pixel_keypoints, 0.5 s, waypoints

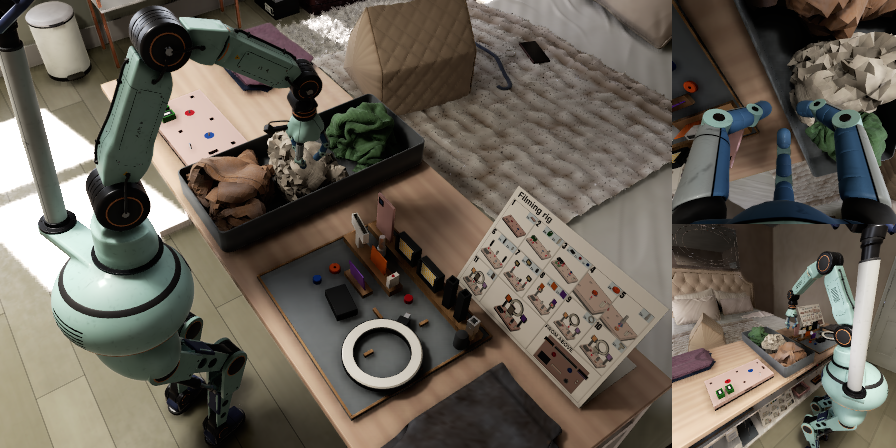R -77 -175 1638, 0 63 78, 30 -74 60, 34, tips 0 -25 146, 21 12 147, -22 12 147. Base. Camera 2098, -1 -67 -74

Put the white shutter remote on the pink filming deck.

R516425452514490450517462456i500500500m500500500
